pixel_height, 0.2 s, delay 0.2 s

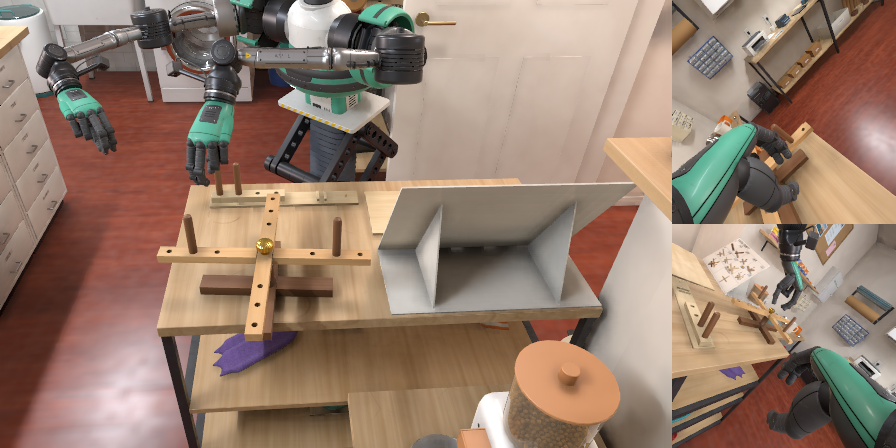R -503 604 1063, 23 94 -25, 63 -34 -70, 44, tips 15 17 125, 24 77 125, 6 77 125, -10 40 66, -21 39 59. L -237 560 891, -3 100 -4, 19 5 98, 32, tips 15 -24 124, 24 -70 125, 6 -70 125, -10 -41 66, -21 -39 60. Base. Camera 757, 2 61 80, 100 -3 0

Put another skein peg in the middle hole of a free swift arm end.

R103145154500500500499t500500500i500500500m500500500r500500500l500500500 L221159172503502498499t500500500i500501500m500501500r500500500l500500500 B500500500
